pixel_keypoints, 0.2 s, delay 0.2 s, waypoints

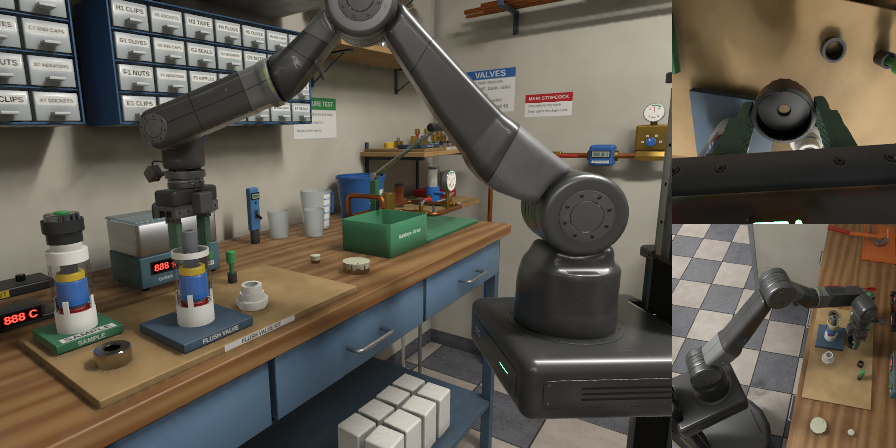R -265 53 846, 2 98 19, 42 -18 89, 57. Base. Camera 321, -3 -98 -19

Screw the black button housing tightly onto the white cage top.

R379442483372546488395533479 B500500500
